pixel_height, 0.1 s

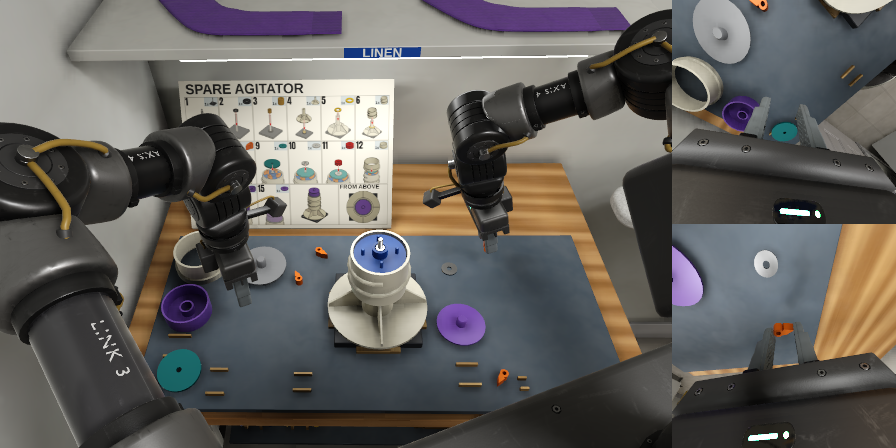R 263 733 647, 25 97 4, -16 0 99, 27. L -170 681 506, 0 100 0, 40 0 -92, 38. Base. Camera 814, -2 73 69, 100 2 0

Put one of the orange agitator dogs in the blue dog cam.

R476240117499508500490 L239287133 B500500500
